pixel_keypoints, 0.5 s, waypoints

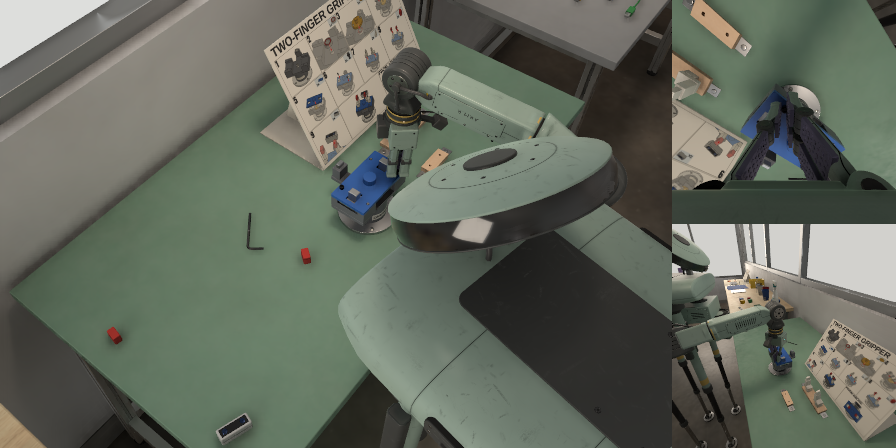R 125 -116 1401, 0 60 80, 5 80 -60, 6. Base. Camera 1173, 0 -60 -80

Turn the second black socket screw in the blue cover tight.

R563352499552409497567419501 B500500500
